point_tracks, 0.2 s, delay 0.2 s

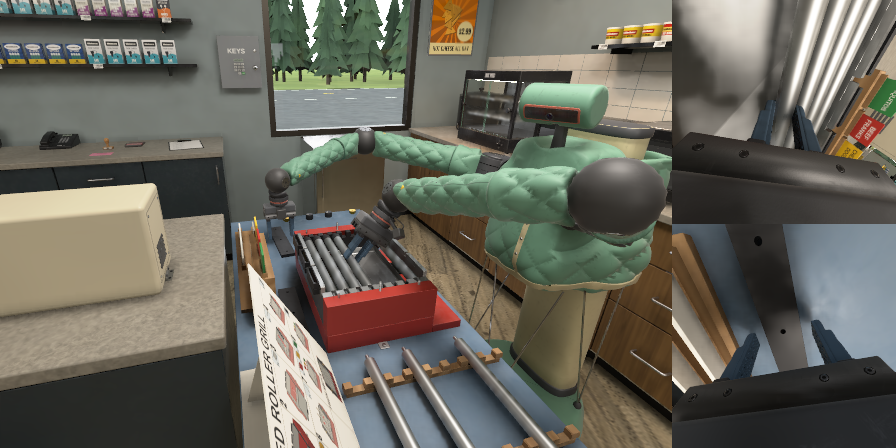R -206 38 1370, 0 92 39, 94 -13 31, 70. L 45 90 1010, -58 80 17, -77 -47 -44, 24. Base. Camera 613, 0 -92 -40
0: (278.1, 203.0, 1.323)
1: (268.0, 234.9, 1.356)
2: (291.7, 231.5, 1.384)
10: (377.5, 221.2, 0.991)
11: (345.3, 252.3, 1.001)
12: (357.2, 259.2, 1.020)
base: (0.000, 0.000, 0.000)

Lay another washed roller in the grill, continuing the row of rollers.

0: (278.0, 203.1, 1.323)
1: (267.9, 235.0, 1.356)
2: (291.6, 231.6, 1.384)
10: (377.0, 221.2, 0.990)
11: (342.9, 251.4, 0.997)
12: (359.0, 260.4, 1.023)
